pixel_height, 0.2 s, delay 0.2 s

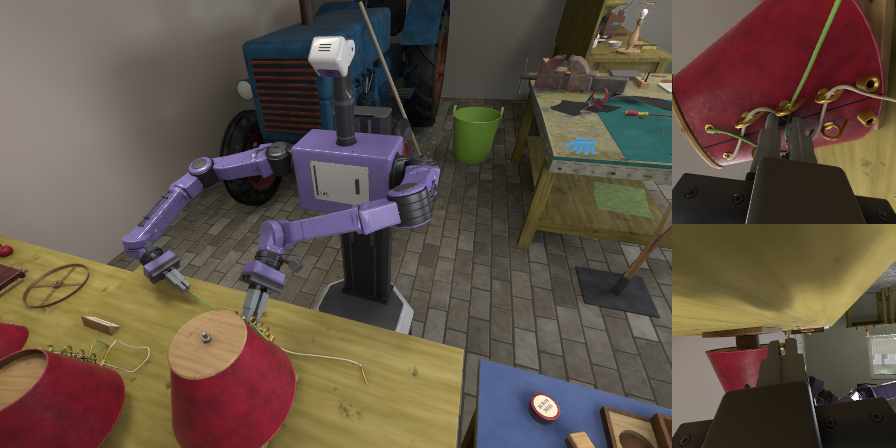R -526 737 692, 74 46 -50, 52 9 85, 5. L -244 614 470, -25 44 -86, 55 80 24, 12. Base. Camera 787, -5 61 79, 100 8 0

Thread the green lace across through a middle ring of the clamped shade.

R181287026511497499495 L257301193500500500505 B500500500
